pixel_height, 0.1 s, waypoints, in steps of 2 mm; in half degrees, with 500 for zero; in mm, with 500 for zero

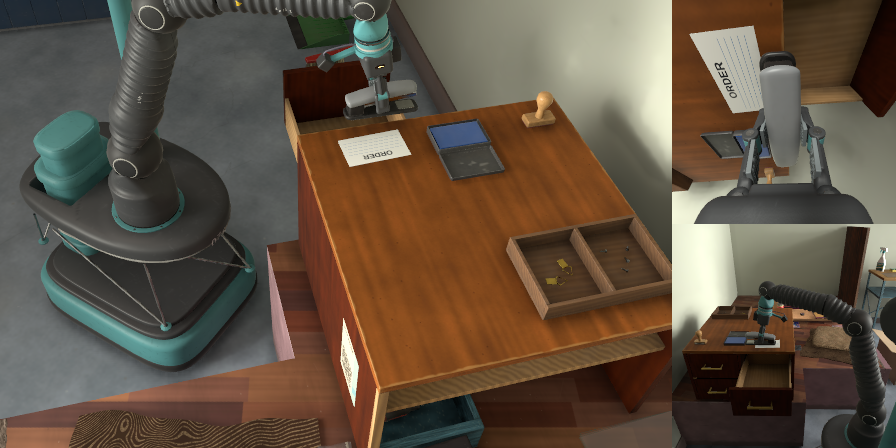R 111 886 1101, 16 98 8, -24 -4 97, 34. Camera 1717, 2 75 66, 100 -3 0

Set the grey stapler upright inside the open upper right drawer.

R369084411495500499466
